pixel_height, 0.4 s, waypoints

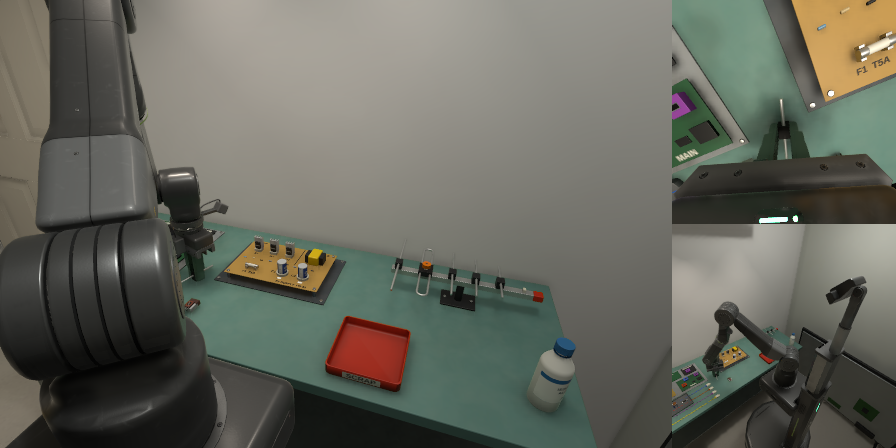R -319 536 735, 0 100 -1, 80 0 -60, 15. Base. Camera 549, 1 47 88, 100 -3 0

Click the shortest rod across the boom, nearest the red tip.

R195268025500500500485 B500500500
